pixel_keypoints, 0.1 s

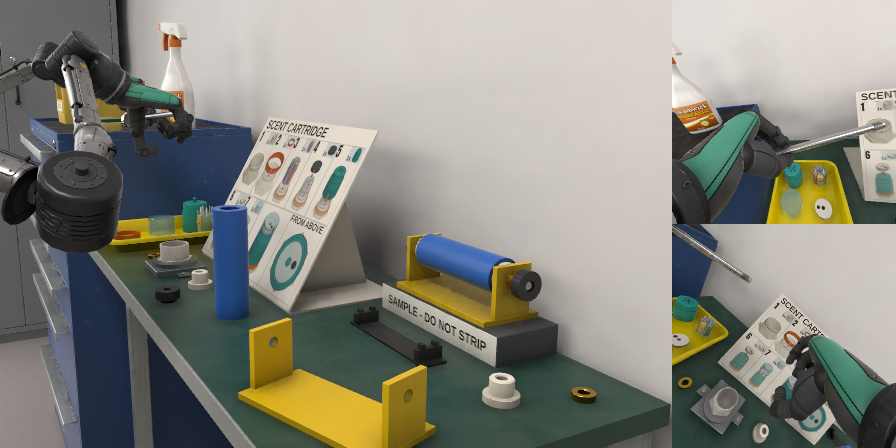R -284 -125 1195, 23 89 39, 73 -43 54, 23, tips 16 21 107, 16 73 108, 6 43 74, -10 40 66, -22 39 59. L -395 -219 1468, 57 82 6, -59 46 -66, 0, tips 15 -39 124, 21 -53 126, 4 -52 124, -12 -48 121, -28 -59 109. Base. Camera 342, 0 -98 -20

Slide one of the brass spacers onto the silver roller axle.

R311289498325397500344384498t500500500i500500501m500500500r500500500l500500500 L279271498309345499316340499t503491497i499509497m500500501r501500500l500500500 B500502500
